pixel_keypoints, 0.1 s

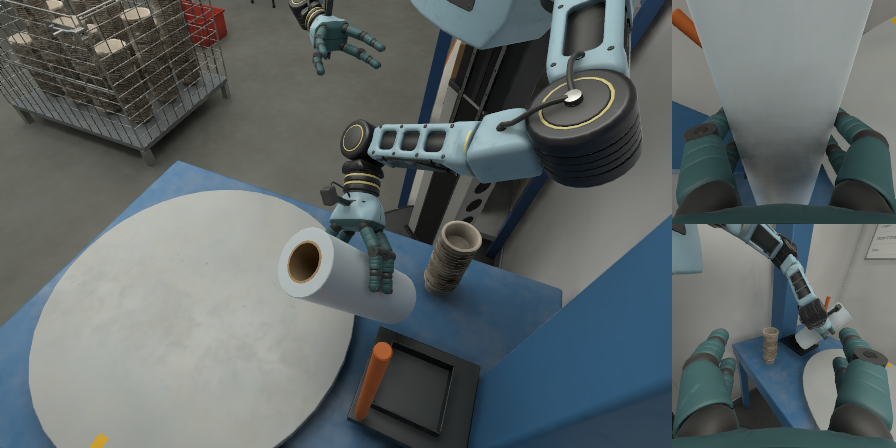R 29 -338 732, 44 75 -50, -89 27 -38, 112, tips 19 -66 131, 19 66 131, -19 66 131, -19 -66 131. L 23 85 559, -13 98 -17, -78 0 62, 89, tips 19 50 132, 19 -56 134, -19 -55 134, -19 50 132. Camera 694, 2 -62 -78

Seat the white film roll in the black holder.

R488209501540247501484255501 L531482499501593456559594498t500467497i500550496m500549496r500449490
